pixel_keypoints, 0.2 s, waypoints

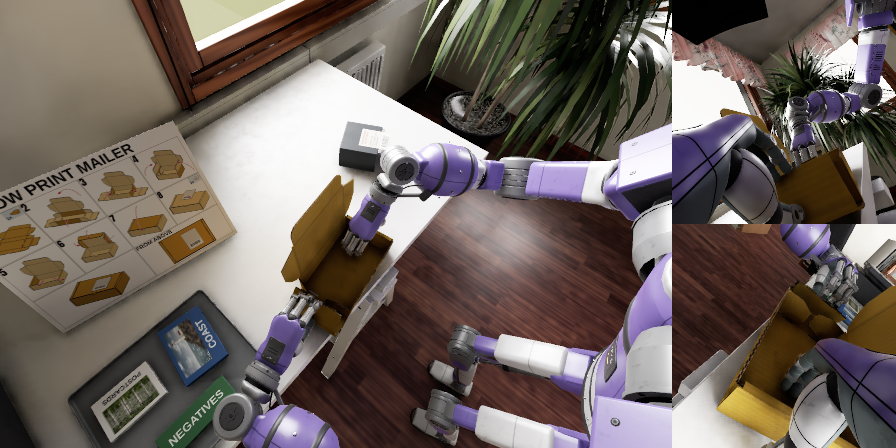R 74 44 803, -5 47 88, -61 69 -40, 61, tips 15 8 124, 21 84 125, 4 85 126, -12 86 122. L -50 189 664, 40 -26 88, -22 90 37, 34, tips 15 -22 125, 21 -73 125, 4 -70 125, -13 -72 122. Base. Camera 1464, 3 -52 -85

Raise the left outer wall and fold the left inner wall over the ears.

R535495510537511507521542514t500499500i501493501m500503501r500500500 L459648516482622518491589517t500499500i500501500m500498501r500500500 B500500500
